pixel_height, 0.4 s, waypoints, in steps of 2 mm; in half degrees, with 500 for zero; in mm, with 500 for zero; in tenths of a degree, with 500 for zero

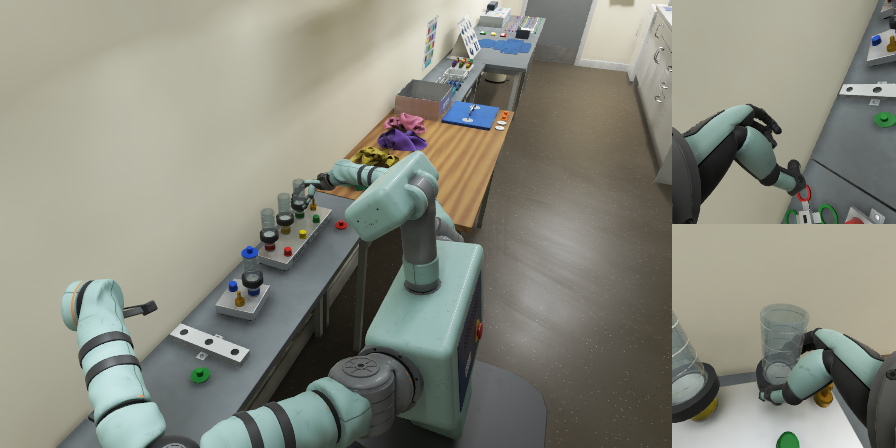R -114 862 1420, -53 77 -35, -55 0 83, 50, tips 14 8 105, 20 70 105, 3 72 105. L -415 688 613, 0 100 0, 64 0 -76, 29, tips 13 -11 91, 13 -68 92, 5 -36 62. Base. Camera 1764, 1 56 83, 100 -2 0

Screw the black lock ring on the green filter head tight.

R298202449500500500485t504550479i497464489m501477495 L108342538500500500499t500500500i500499500m500500500 B500500500
